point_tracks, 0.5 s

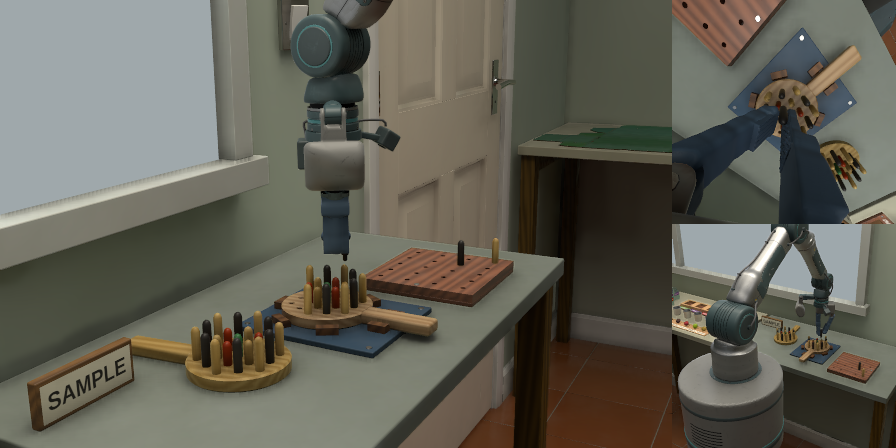R 0 25 1045, 3 97 24, 1 24 -97, 8. Base. Camera 1200, -2 -97 -25
0: (332.7, 149.4, 1.015)
1: (335.0, 239.3, 1.058)
2: (335.2, 245.2, 1.031)
base: (0.000, 0.000, 0.000)

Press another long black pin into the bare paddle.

0: (283.1, 170.4, 0.987)
1: (286.9, 262.9, 1.026)
2: (287.0, 267.6, 1.006)
